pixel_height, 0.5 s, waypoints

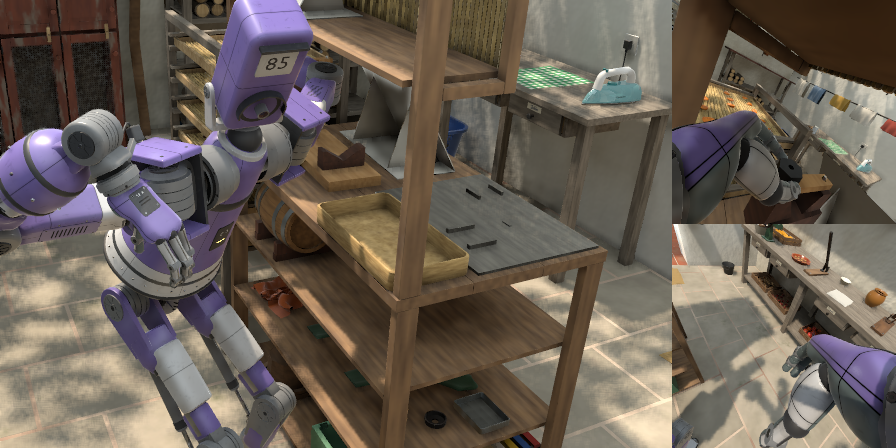R -248 605 1073, -5 97 25, 85 17 -50, 80, tips 15 -1 124, 21 95 125, 4 94 125, -12 95 122. L -96 563 2258, 85 43 32, 28 15 -95, 17, tips 16 -24 125, 15 -69 125, 6 -44 66, -10 -42 59. Base. Camera 864, 2 44 90, 100 -5 0

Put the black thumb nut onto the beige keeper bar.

R161258258500500500500t500500500i500500500m500500500r500500500 L294052300501501501508t500506500i500494500m500500501r500500500 B500500500
